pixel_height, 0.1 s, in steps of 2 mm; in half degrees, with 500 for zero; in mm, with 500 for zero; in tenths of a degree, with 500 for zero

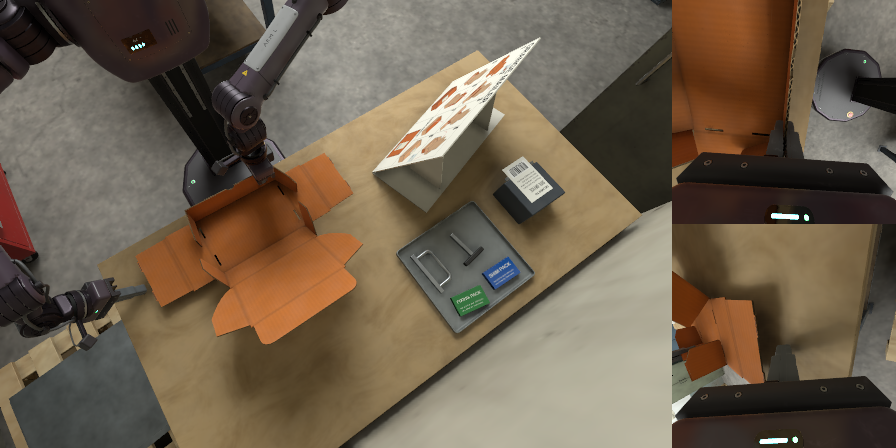R -487 885 123, 52 78 35, -65 62 -44, 0. L -199 851 418, -6 100 -4, -56 0 83, 3. Base. Camera 1786, 1 95 32, 100 -1 0

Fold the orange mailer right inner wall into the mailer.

R147283455499501501500 L259177468500500501498 B500500500
